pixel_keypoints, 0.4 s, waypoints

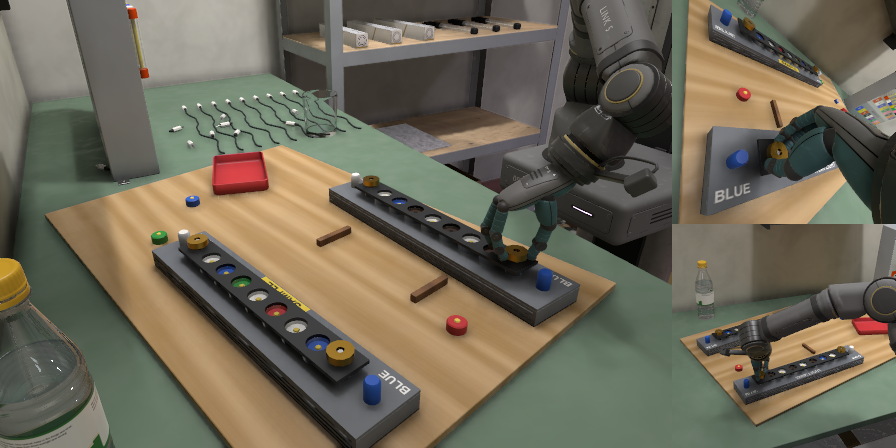R 226 34 648, 3 88 47, -99 -5 14, 21, tips 13 21 104, 18 54 105, 3 54 105. Base. Camera 411, -3 -88 -47

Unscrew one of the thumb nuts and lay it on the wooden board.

R693405499684533516673544484t500512497i499493498m500496498 B500500500
